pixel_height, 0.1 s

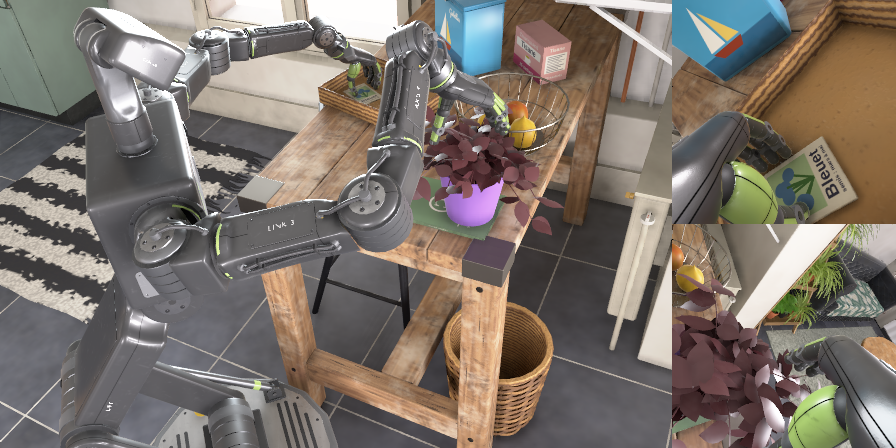R 165 677 1005, 0 100 0, 96 0 29, 96, tips 15 -12 123, 21 106 124, 4 106 125, -13 107 122, -28 104 102. L -15 923 1621, -1 100 1, -86 0 -51, 49, tips 15 -17 124, 21 -79 126, 4 -81 125, -12 -79 122, -28 -81 110. Camera 949, -7 66 75, 99 10 0

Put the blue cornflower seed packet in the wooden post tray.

R465130272500500500500 L364087025500500500529t500518500i500486500m500488500r500486499l500490499
